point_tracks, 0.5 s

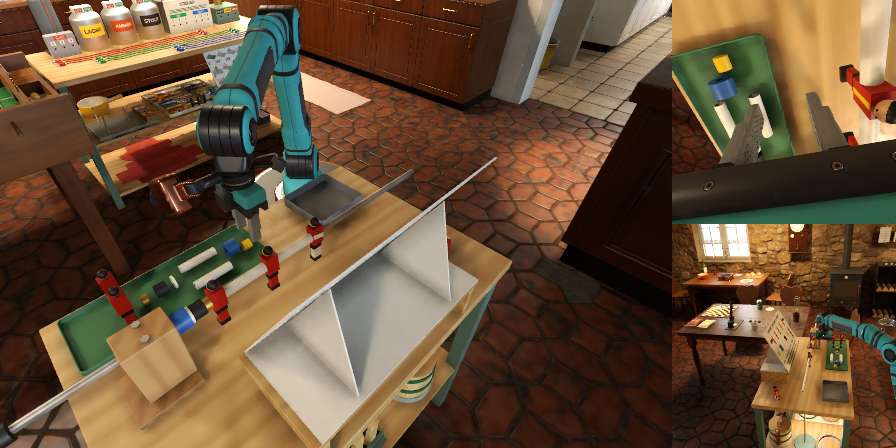R -184 10 773, 0 75 67, 70 48 -53, 44. Base. Camera 672, 0 -75 -66
0: (237.3, 180.6, 0.693)
1: (238.7, 220.5, 0.790)
2: (256.1, 235.3, 0.756)
base: (0.000, 0.000, 0.000)

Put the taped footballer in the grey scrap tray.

0: (301.6, 148.5, 0.659)
1: (295.2, 194.3, 0.756)
2: (316.1, 208.4, 0.722)
